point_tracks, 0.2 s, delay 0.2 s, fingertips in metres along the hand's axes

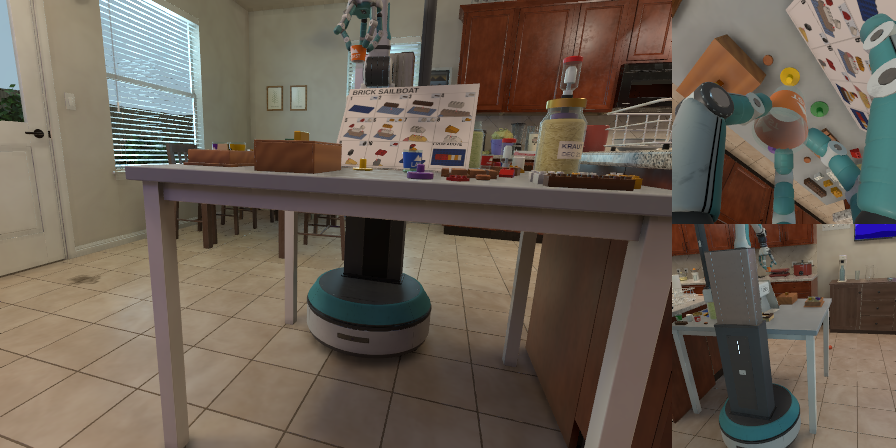R 69 -518 988, -12 99 12, 91 16 -39, 40, tips 0 -30 147, 89 -29 145, 15 21 147, -17 23 147, -95 -31 143. Base. Camera 888, 3 -98 -21
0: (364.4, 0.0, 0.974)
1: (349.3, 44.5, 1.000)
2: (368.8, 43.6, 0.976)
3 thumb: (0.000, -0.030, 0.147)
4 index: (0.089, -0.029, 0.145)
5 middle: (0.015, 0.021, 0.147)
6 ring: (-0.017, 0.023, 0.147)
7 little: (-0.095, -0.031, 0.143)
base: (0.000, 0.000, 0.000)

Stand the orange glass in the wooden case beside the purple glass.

0: (324.5, 9.8, 0.962)
1: (312.3, 54.6, 0.986)
2: (326.0, 53.9, 0.966)
3 thumb: (0.000, -0.020, 0.143)
5 middle: (0.011, 0.015, 0.144)
6 ring: (-0.012, 0.014, 0.144)
7 little: (-0.099, -0.032, 0.140)
